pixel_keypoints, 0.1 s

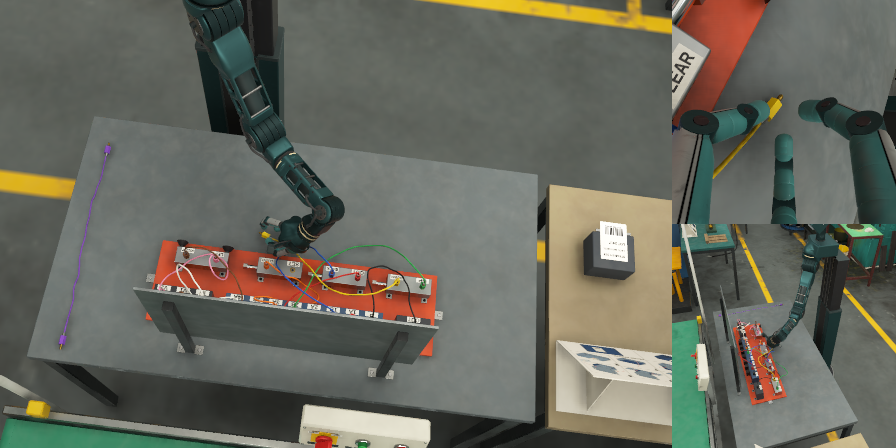R -177 22 2025, -64 -6 77, 14 -99 4, 31, tips 0 -24 153, 21 12 153, -20 12 152. Base. Camera 1927, 6 -38 -92

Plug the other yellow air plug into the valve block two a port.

R458515505430528505433496505t500500500i500500500m500500500 B500500500
